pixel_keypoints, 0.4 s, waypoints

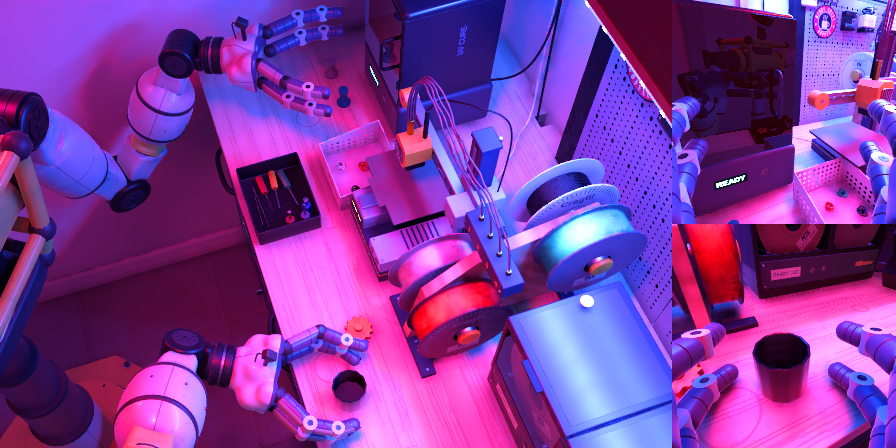R 26 329 1640, 97 22 15, -11 85 -51, 136, tips 29 -85 236, 29 77 235, -29 72 235, -29 -76 235. L -17 -360 1824, 99 7 -11, -12 85 -51, 202, tips 29 117 235, 29 -117 235, -29 -117 235, -29 117 235. Camera 1622, -3 -52 -86

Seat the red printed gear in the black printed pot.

R453727499514694497507798501t500513499i500495500m500499499r500504500 L438252500i500500500m500500500r500500500
